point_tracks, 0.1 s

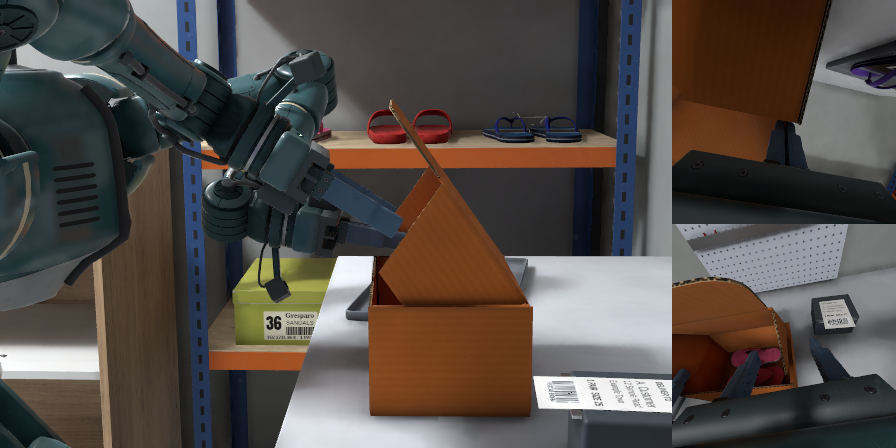R 45 -8 900, 86 51 9, 1 15 -99, 69. L 75 19 1130, 98 17 -5, 8 -19 98, 2. Base. Camera 346, -1 -99 -17
0: (273.5, 149.3, 0.890)
1: (380.1, 208.8, 0.944)
2: (386.0, 221.8, 0.857)
10: (298.8, 221.7, 1.136)
11: (398.4, 236.9, 1.141)
12: (398.1, 240.6, 1.120)
base: (0.000, 0.000, 0.000)

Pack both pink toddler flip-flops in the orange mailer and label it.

0: (285.8, 118.7, 0.855)
1: (373.9, 192.6, 0.935)
2: (407.5, 197.5, 0.834)
10: (298.6, 222.0, 1.136)
11: (398.2, 237.1, 1.140)
12: (398.0, 240.5, 1.120)
